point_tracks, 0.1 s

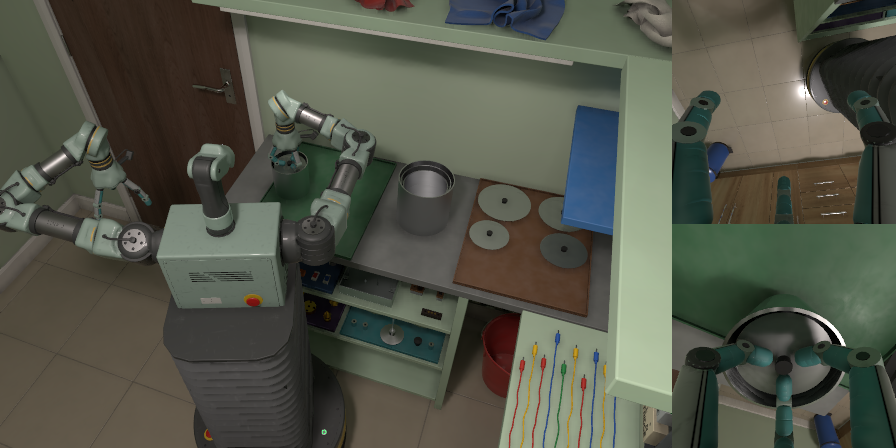R -155 -200 1865, 3 68 74, -42 68 -60, 27, tips 0 -22 132, 18 11 132, -18 11 132. L -635 -64 1634, 3 68 74, 100 -3 -2, 142, tips 0 82 147, 71 -41 147, -71 -41 147. Base. Camera 1351, -3 -68 -74
0: (285.6, 135.2, 1.777)
1: (292.3, 159.3, 1.880)
2: (285.7, 167.8, 1.851)
3: (0.000, -0.022, 0.132)
4: (0.018, 0.011, 0.132)
5: (-0.018, 0.011, 0.132)
10: (105.4, 171.0, 1.546)
11: (146.4, 200.7, 1.632)
12: (91.8, 202.1, 1.635)
13: (0.000, 0.082, 0.147)
14: (0.071, -0.041, 0.147)
15: (-0.071, -0.041, 0.147)
base: (0.000, 0.000, 0.000)

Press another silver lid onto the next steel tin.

0: (287.0, 126.0, 1.742)
1: (293.8, 151.0, 1.845)
2: (287.0, 159.7, 1.816)
4: (0.018, 0.010, 0.132)
5: (-0.018, 0.010, 0.133)
10: (105.3, 171.0, 1.545)
11: (146.4, 200.7, 1.632)
12: (91.7, 202.1, 1.635)
